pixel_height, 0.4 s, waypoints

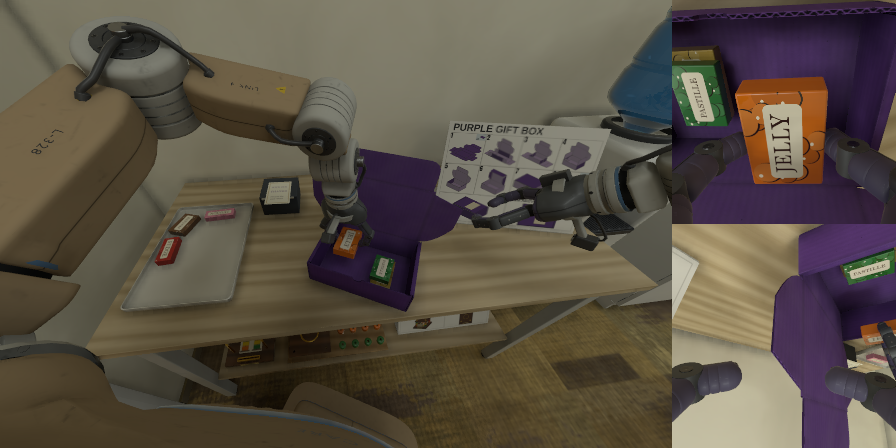R 282 292 324, -45 71 55, -77 0 -63, 50, tips 0 -34 132, 0 33 132. L 30 405 350, 13 98 17, -93 7 36, 44, tips 0 32 146, 0 -29 146. Base. Head 19 45. Camera 517, 0 71 70, 100 0 0

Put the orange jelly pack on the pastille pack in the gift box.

R481210225i500501500 L385253091500500499485t500486497i500520494 E499500
